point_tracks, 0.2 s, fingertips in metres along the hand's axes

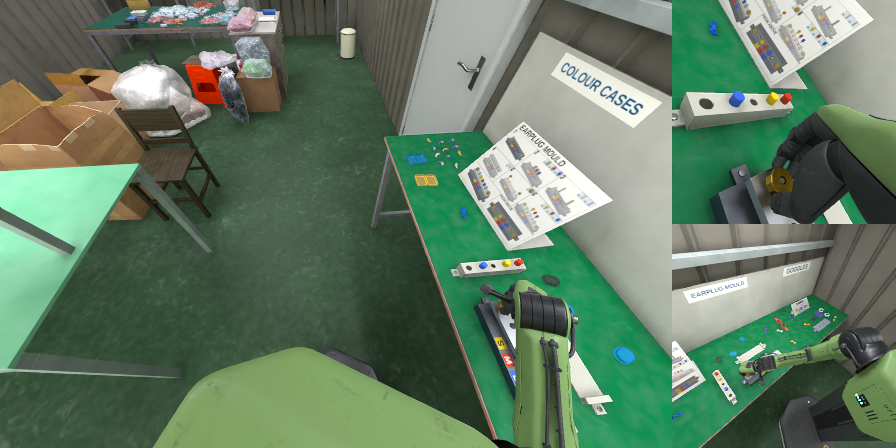R 458 217 601, 10 62 77, 75 -56 35, 21, tips 11 28 124, 24 64 125, 5 64 124, -10 41 58. Base. Camera 691, 0 -58 -81
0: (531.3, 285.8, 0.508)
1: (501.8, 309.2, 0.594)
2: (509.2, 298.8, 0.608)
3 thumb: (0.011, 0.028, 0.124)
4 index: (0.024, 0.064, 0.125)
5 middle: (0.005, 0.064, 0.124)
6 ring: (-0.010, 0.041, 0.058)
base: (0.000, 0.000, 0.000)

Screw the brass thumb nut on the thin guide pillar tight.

0: (538.9, 290.9, 0.500)
1: (502.9, 306.8, 0.597)
2: (509.2, 301.8, 0.603)
3 thumb: (0.019, 0.058, 0.112)
4 index: (0.022, 0.049, 0.120)
5 middle: (0.005, 0.050, 0.119)
6 ring: (-0.010, 0.041, 0.057)
